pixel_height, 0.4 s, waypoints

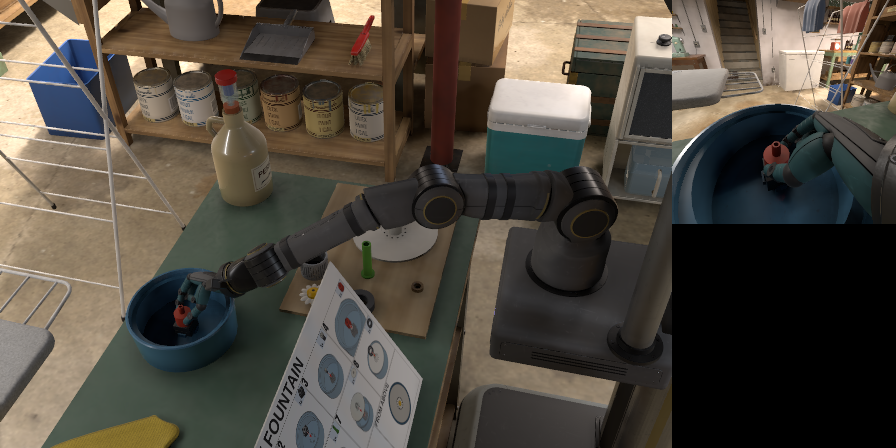R -352 1011 893, -57 72 -38, -56 -1 83, 15, tips 14 18 104, 13 55 105, 6 37 53. Base. Camera 1063, -4 67 74, 100 6 0

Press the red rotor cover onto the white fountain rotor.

R182312051499502500501t500499500i500501500m500500500 B500499500
